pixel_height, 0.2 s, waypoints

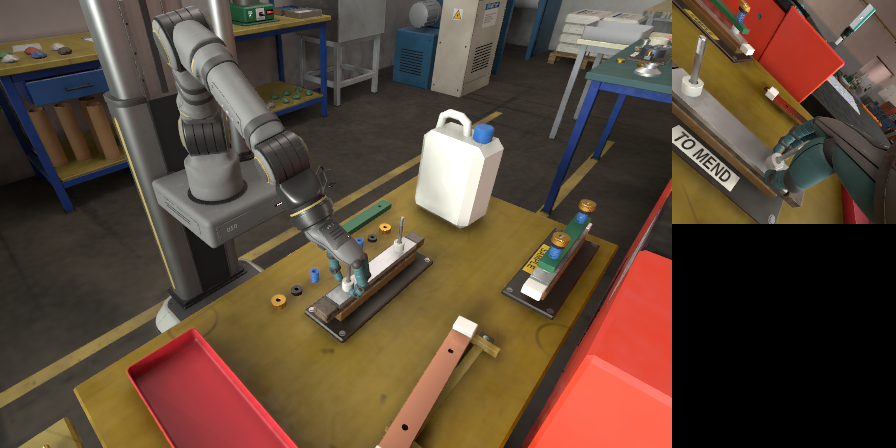R 19 434 436, 4 100 5, 72 0 -69, 22, tips 13 20 104, 20 55 106, 6 56 105. Base. Camera 497, 0 59 81, 100 0 0

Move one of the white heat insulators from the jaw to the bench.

R347281063500500500492t500504500i500494500m500495500 B500500500
